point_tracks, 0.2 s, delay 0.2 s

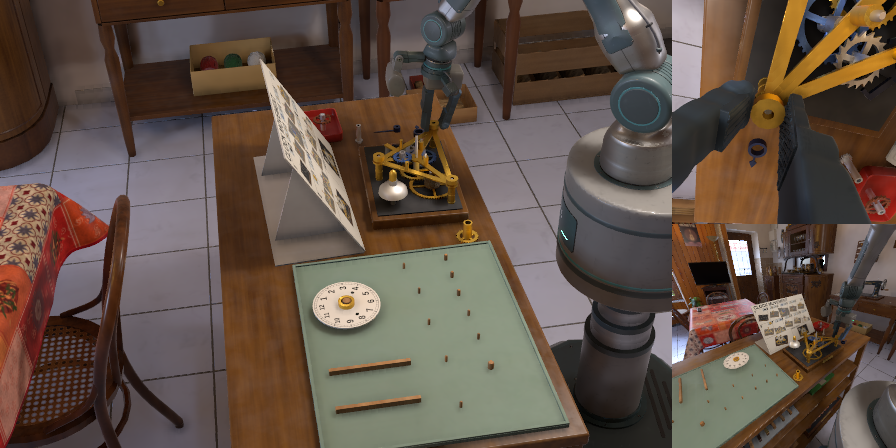R 216 -234 2156, -7 79 60, -99 1 -12, 25. Base. Camera 1242, -5 -79 -61
0: (434.2, 77.4, 2.084)
1: (436.7, 123.1, 2.159)
2: (418.0, 123.0, 2.154)
base: (0.000, 0.000, 0.000)

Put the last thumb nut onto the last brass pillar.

0: (433.9, 78.5, 2.083)
1: (431.8, 123.4, 2.159)
2: (425.2, 119.7, 2.169)
